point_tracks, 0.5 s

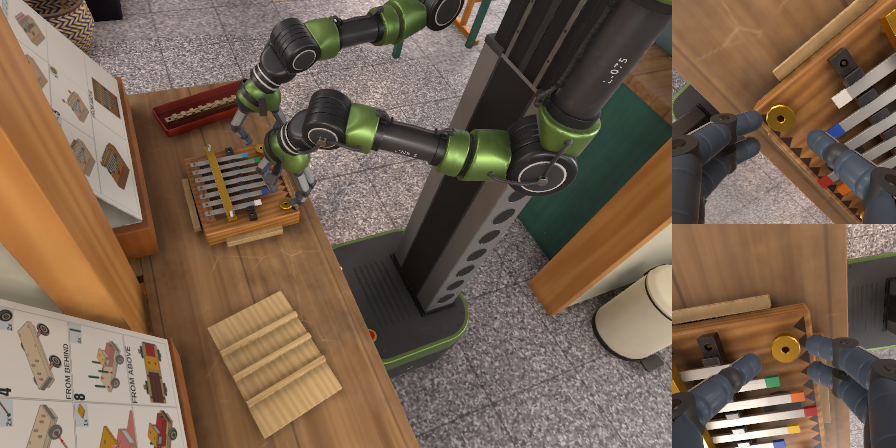R -170 -194 1008, -12 58 81, 95 -18 26, 35, tips 0 -26 145, 12 25 146, -12 25 146. L -104 -67 920, -11 58 81, -91 -38 14, 35, tips 0 27 146, 12 -25 147, -12 -26 147. Base. Camera 808, 12 -58 -81
0: (257.9, 93.2, 0.911)
1: (247.0, 138.1, 1.001)
2: (271.1, 135.0, 1.015)
3: (0.000, -0.026, 0.145)
4: (0.012, 0.025, 0.146)
5: (-0.012, 0.025, 0.146)
10: (285.8, 148.7, 0.823)
11: (272.3, 185.5, 0.924)
12: (296.3, 195.4, 0.916)
13: (0.000, 0.027, 0.146)
14: (0.012, -0.025, 0.147)
15: (-0.012, -0.026, 0.147)
base: (0.000, 0.000, 0.000)

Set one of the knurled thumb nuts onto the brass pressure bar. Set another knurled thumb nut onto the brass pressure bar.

0: (258.5, 93.6, 0.914)
1: (247.6, 138.3, 1.004)
2: (271.5, 135.3, 1.018)
10: (285.7, 151.1, 0.828)
11: (272.1, 187.5, 0.928)
12: (296.1, 197.4, 0.921)
